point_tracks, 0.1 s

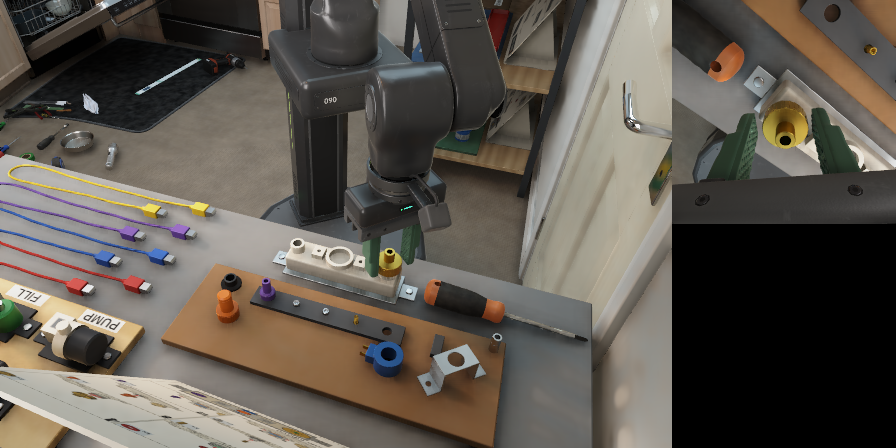R 70 46 649, 1 74 67, -91 29 -30, 42. Camera 527, 0 -74 -67
0: (395.5, 185.3, 0.568)
1: (409.6, 251.1, 0.658)
2: (367.6, 266.0, 0.639)

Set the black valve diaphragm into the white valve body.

0: (393.5, 164.5, 0.550)
1: (403.7, 237.4, 0.637)
2: (370.2, 248.8, 0.623)
